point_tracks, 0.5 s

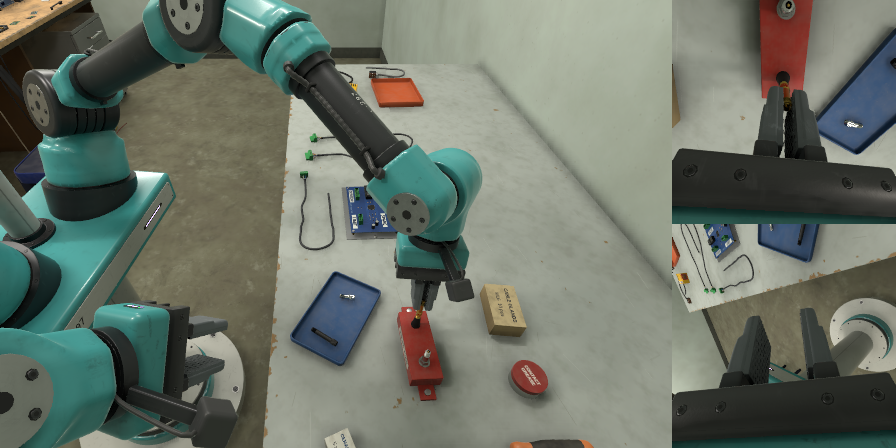R -136 124 377, 39 9 92, -6 100 -7, 30. L 134 113 569, -3 87 49, -100 -6 5, 7. Camera 565, 2 -72 -70
0: (84.7, 377.7, 0.267)
1: (205.3, 318.9, 0.379)
2: (201.0, 367.9, 0.376)
10: (433.6, 228.6, 0.510)
11: (412.3, 294.8, 0.569)
12: (429.5, 296.1, 0.568)

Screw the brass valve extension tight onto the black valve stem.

0: (84.4, 377.8, 0.267)
1: (205.2, 318.9, 0.379)
2: (200.9, 367.9, 0.375)
10: (435.3, 229.0, 0.511)
11: (408.9, 294.1, 0.571)
12: (434.0, 296.9, 0.568)
